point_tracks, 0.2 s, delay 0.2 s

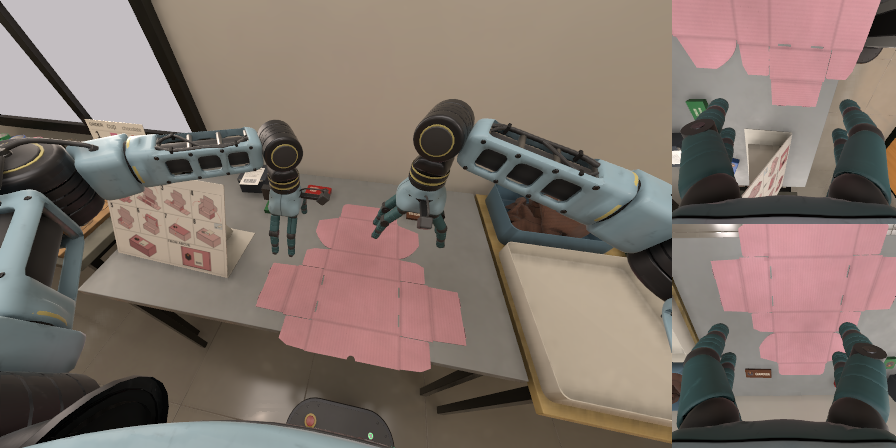R 151 15 495, 0 66 75, -98 -14 12, 112, tips 19 -66 131, 19 66 131, -19 66 131, -19 -66 131. L -110 10 571, -6 65 76, -14 75 -65, 112, tips 19 66 131, 19 -66 131, -19 -66 131, -19 66 131. Base. Camera 1484, 0 -66 -75
0: (422.7, 185.8, 0.404)
1: (439.3, 234.6, 0.487)
2: (375.5, 225.8, 0.503)
3: (0.019, -0.066, 0.131)
4: (0.019, 0.066, 0.131)
5: (-0.019, 0.066, 0.131)
6: (-0.019, -0.066, 0.131)
10: (284.8, 189.4, 0.481)
11: (282.2, 249.0, 0.528)
12: (296.4, 207.9, 0.614)
13: (0.019, 0.066, 0.131)
14: (0.019, -0.066, 0.131)
15: (-0.019, -0.066, 0.131)
16: (-0.019, 0.066, 0.131)
base: (0.000, 0.000, 0.000)

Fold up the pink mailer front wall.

0: (422.9, 185.9, 0.404)
1: (439.4, 234.7, 0.487)
2: (375.6, 225.9, 0.503)
10: (323.2, 218.9, 0.554)
11: (300.9, 256.1, 0.626)
12: (344.8, 239.5, 0.665)
